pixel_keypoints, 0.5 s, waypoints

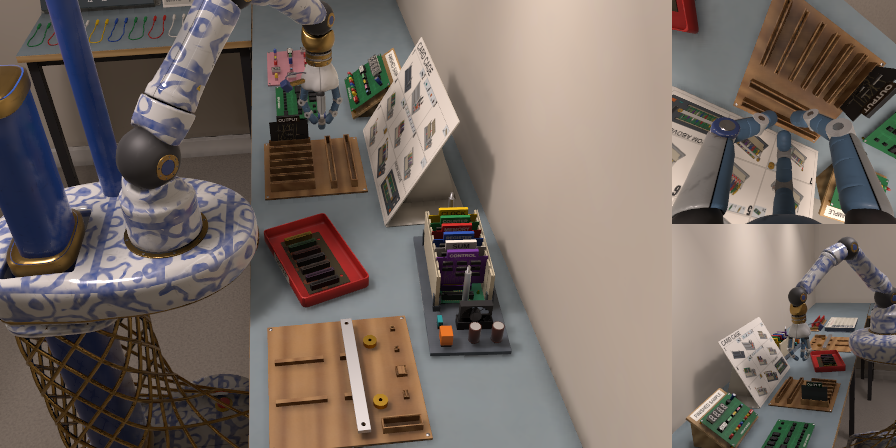R -35 -249 1672, 2 80 60, -7 -60 80, 19, tips 0 -18 146, 15 9 146, -15 9 147. Base. Camera 1003, -3 -78 -63

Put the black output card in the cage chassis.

R454254558457326557456313558t500500500i500500500m500500500
